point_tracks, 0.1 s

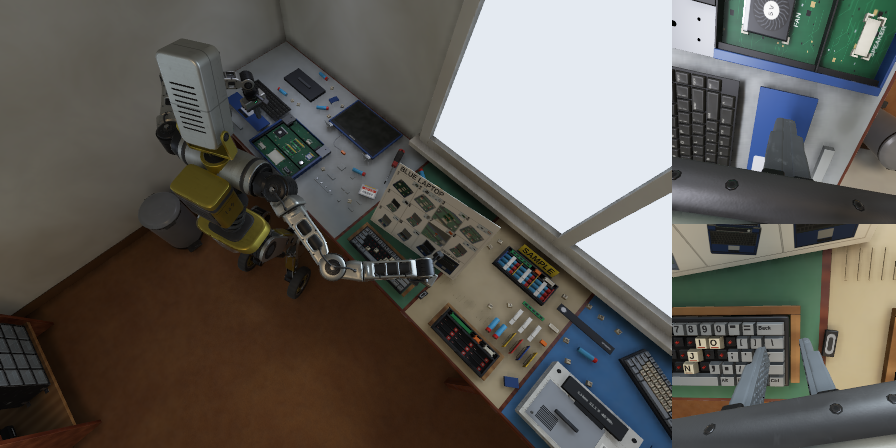R 305 198 1203, 13 27 95, 81 53 -26, 33. L -379 -531 1555, 2 41 91, -75 61 -26, 0. Base. Camera 1268, -2 -41 -91
0: (419.4, 271.2, 1.089)
1: (409.3, 271.3, 1.210)
2: (421.6, 279.3, 1.196)
10: (251.2, 95.4, 1.446)
11: (256.0, 115.6, 1.553)
12: (259.3, 113.5, 1.558)
base: (0.000, 0.000, 0.000)

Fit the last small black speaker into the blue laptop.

0: (424.2, 280.9, 1.084)
1: (416.2, 279.1, 1.206)
2: (427.0, 289.4, 1.188)
10: (251.2, 95.3, 1.446)
11: (256.0, 115.5, 1.552)
12: (259.3, 113.4, 1.557)
